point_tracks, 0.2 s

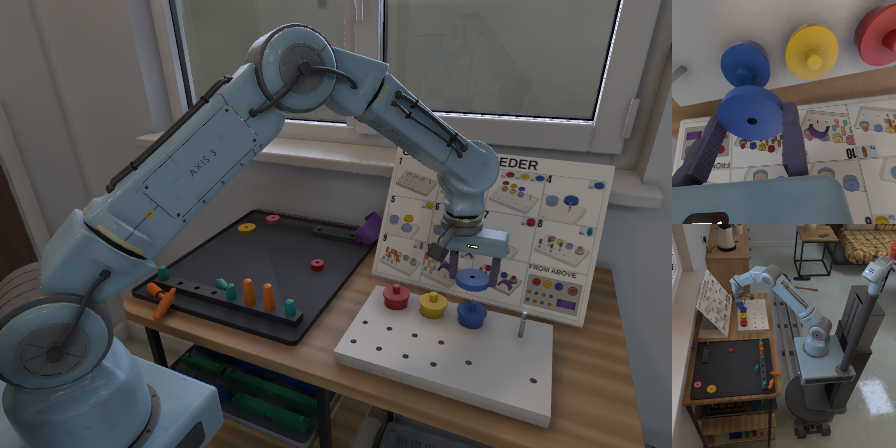R 218 87 777, 4 90 44, -90 -15 40, 57. Base. Camera 532, -3 -90 -44
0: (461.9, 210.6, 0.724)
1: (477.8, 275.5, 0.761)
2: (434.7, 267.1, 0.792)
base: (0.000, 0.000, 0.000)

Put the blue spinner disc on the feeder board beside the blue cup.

0: (490.5, 217.0, 0.689)
1: (502.9, 284.0, 0.728)
2: (462.4, 276.0, 0.755)
